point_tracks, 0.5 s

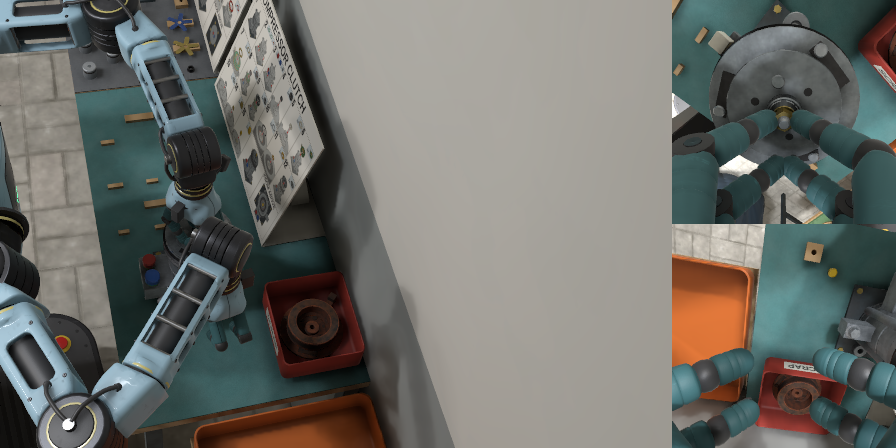R -185 152 1465, -14 55 82, -43 -78 45, 32, tips 19 -24 109, 19 24 109, -19 24 110, -19 -24 109. L -241 14 1591, -13 55 83, 84 51 -20, 7, tips 19 11 130, 19 -12 131, -19 -5 129, -19 5 130. Base. Camera 1553, 13 -55 -82
0: (218.4, 282.7, 1.366)
1: (222.1, 335.2, 1.453)
2: (209.5, 307.2, 1.477)
3: (0.019, -0.024, 0.109)
4: (0.019, 0.024, 0.109)
5: (-0.019, 0.024, 0.110)
6: (-0.019, -0.024, 0.109)
10: (192.5, 190.3, 1.492)
11: (198.3, 235.4, 1.589)
12: (185.5, 227.2, 1.594)
13: (0.019, 0.011, 0.130)
14: (0.019, -0.012, 0.131)
15: (-0.019, -0.005, 0.129)
16: (-0.019, 0.005, 0.130)
base: (0.000, 0.000, 0.000)

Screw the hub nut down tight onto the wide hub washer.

0: (218.6, 282.7, 1.366)
1: (222.3, 335.3, 1.453)
2: (209.7, 307.2, 1.477)
3: (0.019, -0.025, 0.109)
6: (-0.019, -0.024, 0.108)
10: (189.1, 179.9, 1.503)
11: (186.9, 225.9, 1.597)
12: (190.5, 216.5, 1.608)
13: (0.019, -0.004, 0.123)
14: (0.019, 0.013, 0.117)
15: (-0.019, 0.016, 0.117)
16: (-0.019, -0.016, 0.117)
